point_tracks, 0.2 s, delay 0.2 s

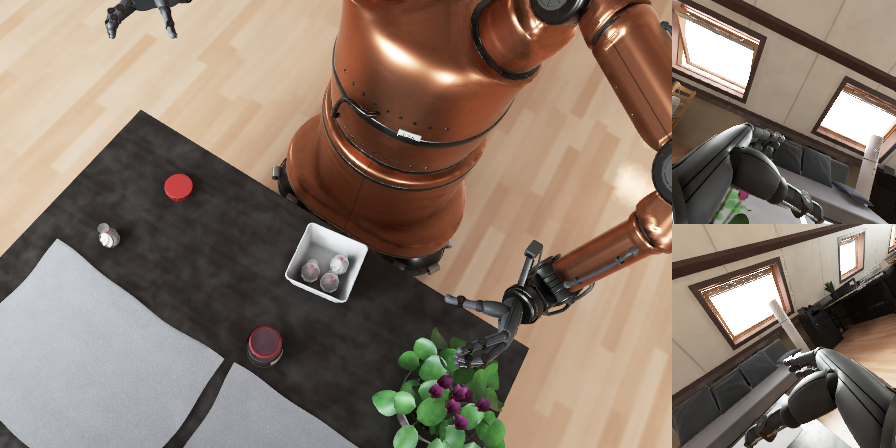R -327 -329 986, 3 93 -37, -97 -6 -23, 81, tips 13 -10 103, 18 89 104, 3 90 105, -11 90 102. L 180 151 871, -100 -3 -7, -3 -68 73, 81, tips 13 10 103, 18 -89 104, 3 -89 105, -11 -90 102. Camera 1597, 12 -39 -91
0: (147.6, -26.5, 1.030)
1: (172.2, 32.2, 0.998)
2: (109.8, 24.3, 0.975)
3: (0.013, -0.010, 0.103)
4: (0.018, 0.089, 0.104)
5: (0.003, 0.090, 0.105)
6: (-0.011, 0.090, 0.102)
10: (534.1, 325.9, 0.879)
11: (450.1, 297.9, 0.907)
12: (462.1, 352.6, 0.834)
13: (0.013, 0.010, 0.103)
14: (0.018, -0.089, 0.104)
15: (0.003, -0.089, 0.105)
16: (-0.011, -0.090, 0.102)

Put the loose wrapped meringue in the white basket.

0: (146.0, -17.5, 1.029)
1: (168.4, 44.4, 1.002)
2: (108.4, 36.7, 0.982)
3: (0.013, -0.005, 0.104)
4: (0.018, 0.085, 0.105)
5: (0.003, 0.088, 0.105)
6: (-0.011, 0.084, 0.102)
10: (534.0, 326.1, 0.880)
11: (450.0, 298.1, 0.908)
12: (462.0, 352.8, 0.835)
